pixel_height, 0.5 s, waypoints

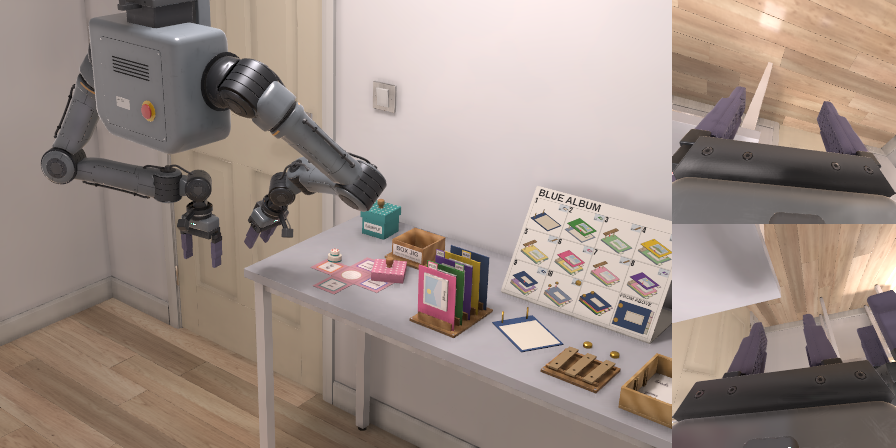R -212 1071 2386, -37 85 37, -70 0 -71, 46. L -357 1104 2336, 0 100 0, -84 0 54, 89. Base. Camera 1185, 0 39 92, 100 0 0

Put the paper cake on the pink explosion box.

R256238114 L202257081 B609407467
